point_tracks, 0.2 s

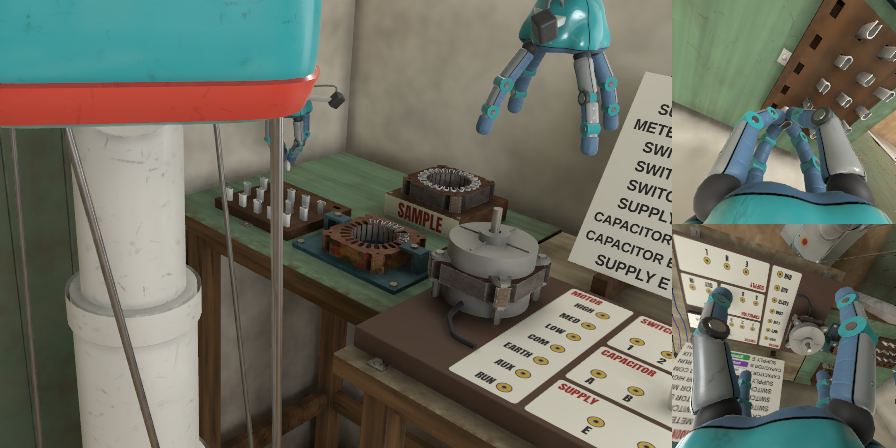R 218 -105 806, -6 92 40, -28 -40 87, 126, tips 0 -73 123, 72 0 123, 0 72 123, -72 0 123. L -86 -125 1407, -3 91 42, 54 36 -76, 10, tips 0 12 123, 7 0 123, 0 -11 123, -10 0 124. Base. Camera 534, 6 -92 -40
0: (569.4, 0.1, 0.758)
1: (588.6, 142.8, 0.742)
2: (514.2, 102.0, 0.870)
3: (0.000, -0.073, 0.123)
4: (0.072, 0.000, 0.123)
5: (0.000, 0.072, 0.123)
6: (-0.072, 0.000, 0.123)
10: (286.7, 86.9, 1.357)
11: (290.8, 155.3, 1.396)
12: (282.6, 150.4, 1.418)
13: (0.000, 0.012, 0.123)
14: (0.007, 0.000, 0.123)
15: (0.000, -0.011, 0.123)
16: (-0.010, 0.000, 0.124)
base: (0.000, 0.000, 0.000)

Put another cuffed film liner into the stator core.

0: (569.4, 0.1, 0.758)
1: (588.6, 142.9, 0.742)
2: (514.2, 102.0, 0.869)
10: (295.4, 92.2, 1.328)
11: (295.8, 161.4, 1.368)
12: (294.1, 157.6, 1.386)
13: (0.000, 0.009, 0.122)
14: (0.004, 0.000, 0.121)
15: (0.000, -0.005, 0.121)
16: (-0.002, 0.000, 0.120)
